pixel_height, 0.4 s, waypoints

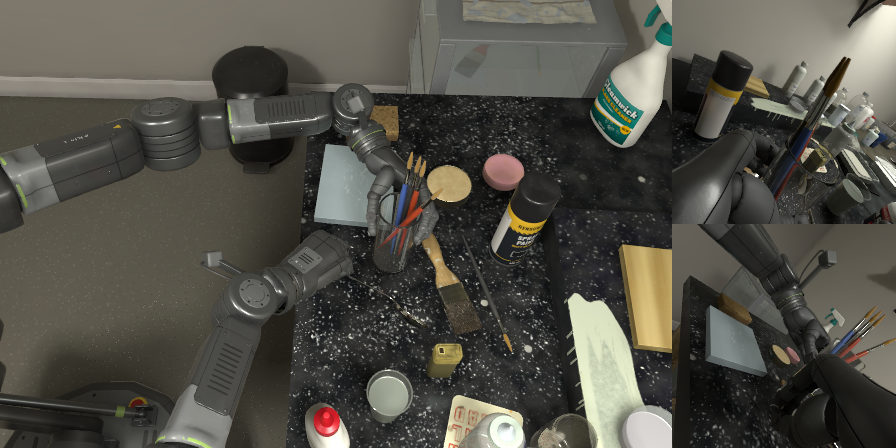R 0 813 431, 34 91 25, 56 -41 72, 0, tips 14 39 124, 23 51 126, 5 51 125, -10 43 56, -22 42 51. L 100 764 466, -17 37 -91, -98 0 18, 55, tips 16 -11 125, 21 -81 125, 4 -82 125, -13 -81 122, -28 -77 109. Camera 893, 1 85 53, 100 -1 0

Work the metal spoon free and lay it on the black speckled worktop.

R332274031495495500500t503522491i497488495m500492495r499500500l500500500 L394233112500500500485t503462491i500521496m500512498r500505499l500500500
